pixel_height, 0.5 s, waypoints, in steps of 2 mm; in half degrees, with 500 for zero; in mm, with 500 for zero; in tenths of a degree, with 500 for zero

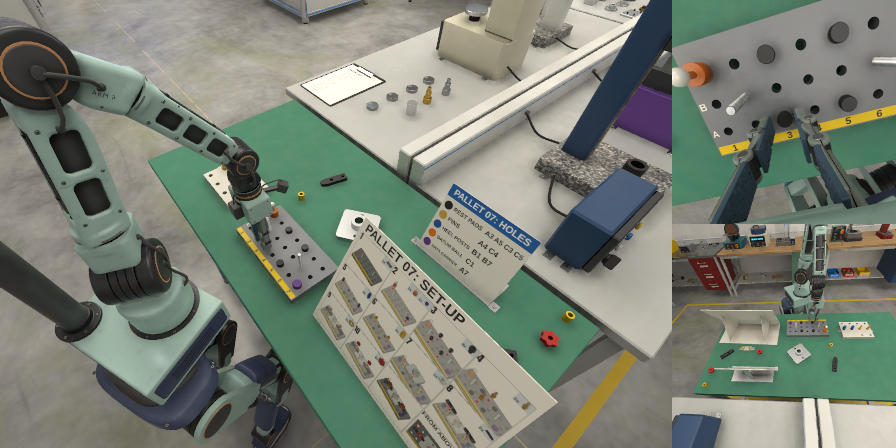R -212 741 566, 0 100 1, 62 1 -79, 29. Base. Camera 1655, -1 77 64, 100 2 0

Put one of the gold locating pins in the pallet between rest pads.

R248204489500501500500
